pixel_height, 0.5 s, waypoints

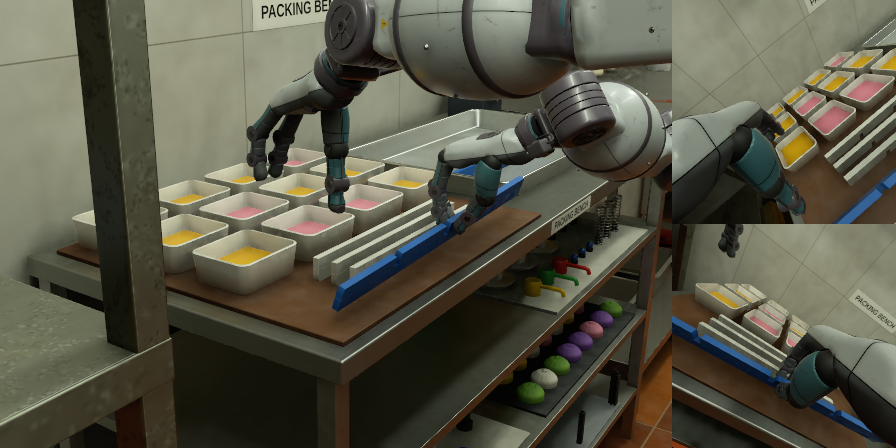R 179 409 1217, -21 97 15, -79 -26 56, 5, tips 22 46 152, 30 71 154, 6 72 154. L -45 301 1053, -10 99 9, 68 13 -72, 111, tips 21 8 153, 30 -123 155, 5 -124 154. Base. Camera 479, 0 32 95, 100 0 0

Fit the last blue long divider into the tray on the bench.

R460177120498500498495t502519493i500487494m500493497 L302180178500500500500 B500500500
